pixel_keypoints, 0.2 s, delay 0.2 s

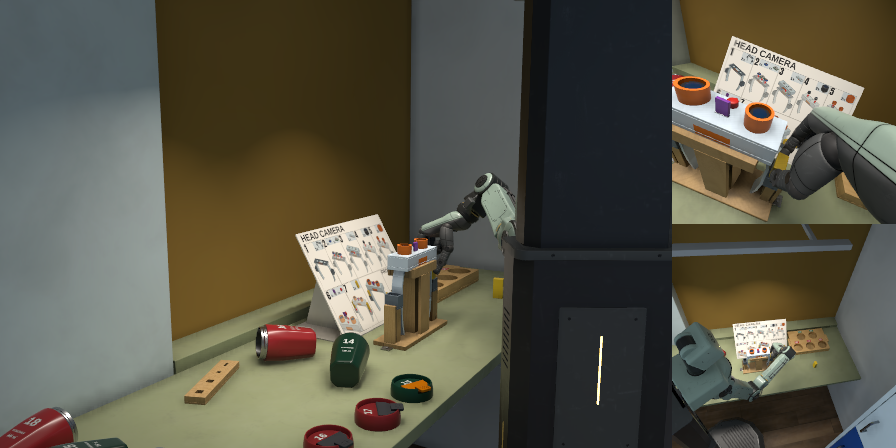R 253 115 1750, -19 98 -7, -81 -12 57, 11, tips 21 35 148, 21 77 150, 8 54 75, -14 52 68. Base. Camera 1327, -1 -99 -16

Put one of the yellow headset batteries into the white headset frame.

R599501501595567502588565499t503541482i508460481m500500500r500500500 B500500500
